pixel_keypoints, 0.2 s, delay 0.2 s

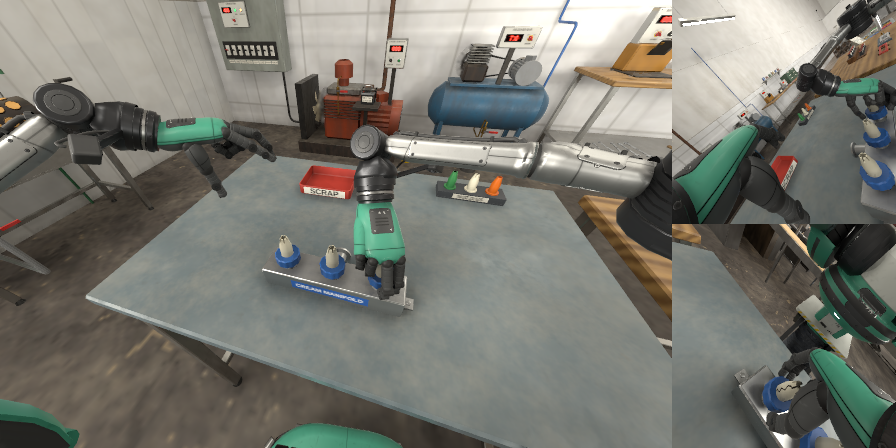R 84 91 409, 1 73 68, 9 68 -73, 52, tips 15 13 124, 24 80 126, 6 79 126, -10 42 57, -22 42 51. L -172 -97 426, 43 52 74, -80 60 4, 96, tips 15 12 123, 24 -105 124, 6 -106 125, -10 -40 66, -21 -39 60. Base. Head 7 35. Camera 431, -2 -73 -68

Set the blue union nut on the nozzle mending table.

R555501500542547506548602495t500499500i500504500m500504500r500499508l500498504 L352341499t500500500i499500500r500500501l501500500 B500500500
